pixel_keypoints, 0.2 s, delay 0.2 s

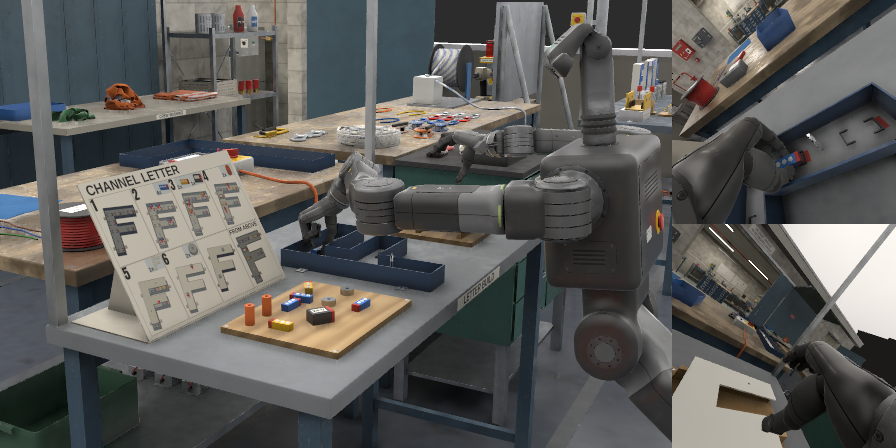R 288 -155 2189, -43 62 66, -50 -77 39, 86, tips 15 -4 124, 21 98 125, 4 97 125, -12 98 122, -28 98 106. L -41 57 1975, -1 96 28, 93 11 -36, 3, tips 14 -34 124, 16 -59 124, 7 -45 63, -10 -42 56, -22 -41 51. Base. Camera 566, 1 -97 -25

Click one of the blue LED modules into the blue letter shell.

R634361500622434500598385501t500500500i500500500m500500500r500500500l500500500 L480462501484536501478535500t502489496i501510496m500501501r500500500l500500500 B500500500
